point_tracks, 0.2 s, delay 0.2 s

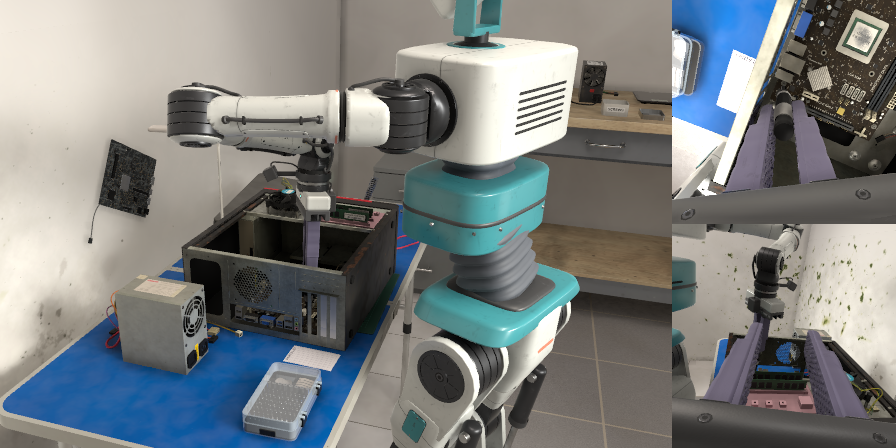R 117 -243 1631, -49 32 -81, -87 -19 45, 42. L -53 91 1331, -5 96 27, -20 -27 94, 17. Base. Camera 739, 1 -93 -38
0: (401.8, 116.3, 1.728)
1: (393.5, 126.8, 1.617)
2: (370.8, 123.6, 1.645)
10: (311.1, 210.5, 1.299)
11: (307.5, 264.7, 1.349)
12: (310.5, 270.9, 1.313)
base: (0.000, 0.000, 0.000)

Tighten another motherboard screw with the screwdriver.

0: (401.8, 116.4, 1.728)
1: (393.5, 126.9, 1.617)
2: (370.8, 123.7, 1.645)
10: (310.5, 211.0, 1.298)
11: (307.6, 266.6, 1.340)
12: (309.2, 270.0, 1.321)
